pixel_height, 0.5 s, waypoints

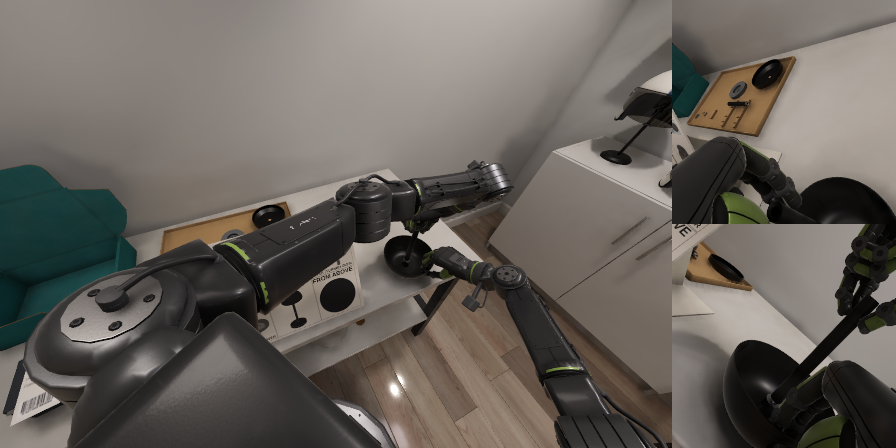R 273 625 397, -22 93 29, -57 -37 74, 0, tips 15 38 124, 24 51 124, 6 52 125, -10 43 56, -22 41 51. L 227 499 456, 1 100 1, 94 0 -35, 12, tips 15 -33 125, 24 -59 125, 6 -59 126, -10 -40 66, -21 -39 60. Base. Head 37 46. Camera 675, 0 73 69, 100 0 0

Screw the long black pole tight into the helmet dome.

R426270050500500500501t500511497i498493498m500495497r500500500l500500500 L416227176500500500488t501490497i499505498m499507497r500500495l501500495 B500500500
